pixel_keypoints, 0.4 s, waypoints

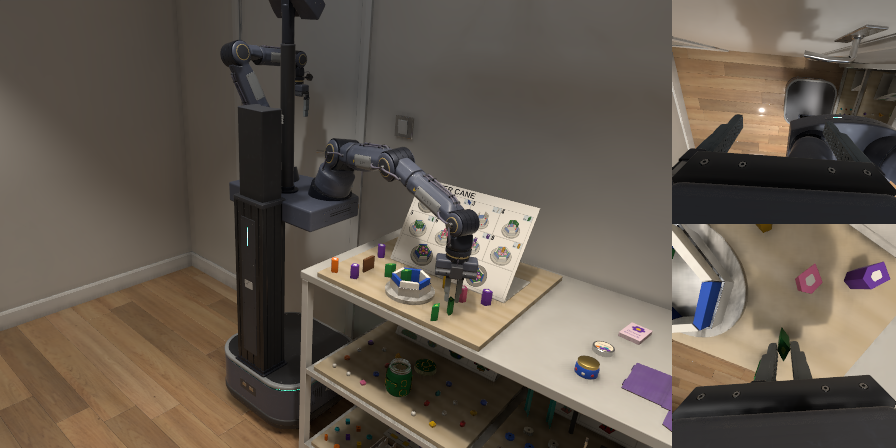R 326 205 1465, -4 93 36, 98 11 -16, 17. L -175 -493 2292, -4 93 37, 74 27 -62, 110. Base. Camera 776, 4 -93 -36

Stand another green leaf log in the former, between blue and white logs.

R620539494610596494621597494 L460290500470335500449329500 B500500500
